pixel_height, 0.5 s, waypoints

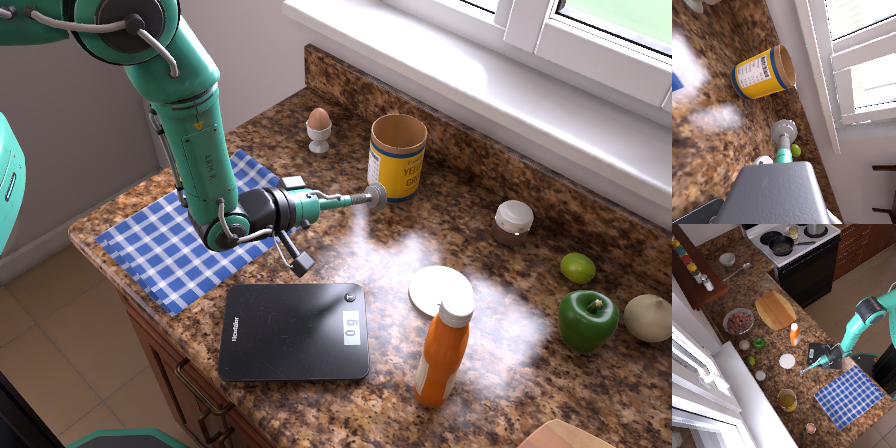R 80 642 645, 81 32 50, 38 -92 -3, 40. Camera 769, 2 74 67, 100 -2 0

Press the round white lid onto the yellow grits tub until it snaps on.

R356174085494477465500
